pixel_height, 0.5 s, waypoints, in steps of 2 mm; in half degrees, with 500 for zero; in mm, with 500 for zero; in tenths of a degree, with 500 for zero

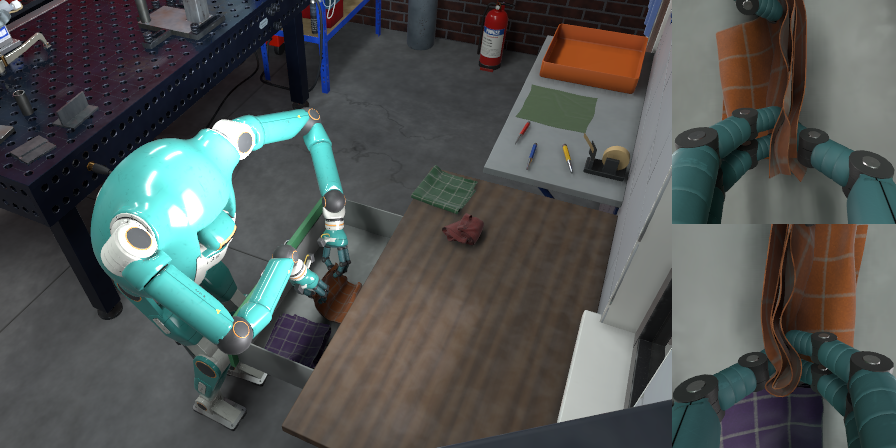R -116 1426 1132, 34 93 11, 90 -29 -32, 0, tips 0 -7 143, 12 8 145, -12 8 145. L -63 1425 1229, -1 84 -54, -79 32 52, 0, tips 0 6 143, 12 -8 145, -12 -8 145. Base. Camera 2078, -3 70 71, 100 4 0

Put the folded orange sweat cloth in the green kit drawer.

R310298314505500511500t500518491i500485493m500485493 L327273315505500511500t500484490i500514493m500515493 B500500500
